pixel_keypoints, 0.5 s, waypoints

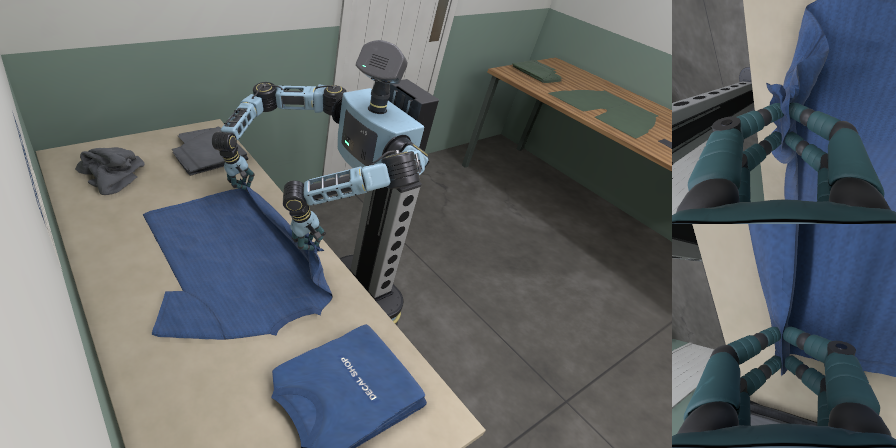R -362 -158 1837, 16 62 77, -82 52 -24, 0, tips 19 -10 128, 19 6 127, -19 8 128, -19 -9 129. L -79 58 1494, 17 62 77, -82 52 -24, 0, tips 19 10 128, 19 -6 127, -19 -8 128, -19 8 128. Base. Camera 1148, 12 -76 -64

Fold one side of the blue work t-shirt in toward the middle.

R406403509418434509413437509t500525484i500465471m500464470r500538470 L475486511481524511486519511t500475485i500535472m500537469r500464470 B528500500
